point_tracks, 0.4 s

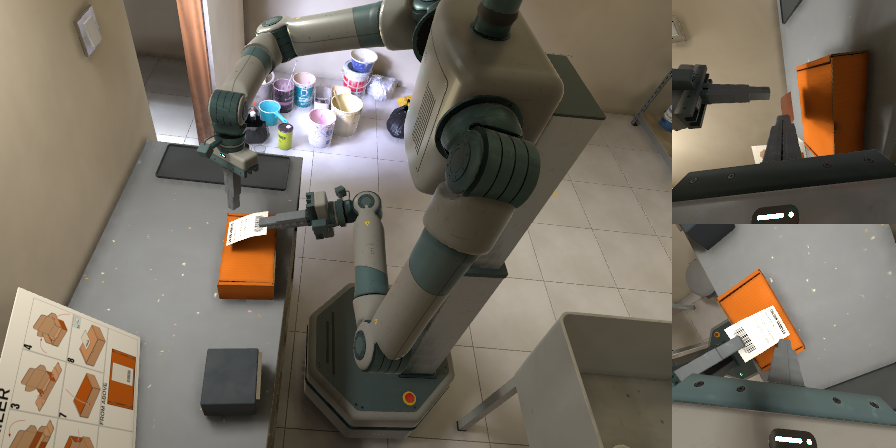R -257 -52 1116, -10 76 64, -81 -44 39, 0. L -178 -1 1106, -99 14 10, 16 62 77, 0. Base. Camera 1012, 12 -64 -76
0: (230.5, 162.0, 1.038)
1: (235.7, 204.0, 1.112)
2: (230.0, 200.6, 1.120)
10: (311.0, 215.9, 1.095)
11: (264.9, 225.1, 1.114)
12: (262.6, 220.1, 1.099)
base: (0.000, 0.000, 0.000)

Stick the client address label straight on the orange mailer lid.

0: (228.2, 177.2, 1.033)
1: (233.9, 216.0, 1.114)
2: (228.2, 212.2, 1.121)
10: (309.2, 222.8, 1.114)
11: (264.0, 231.7, 1.133)
12: (261.7, 226.8, 1.117)
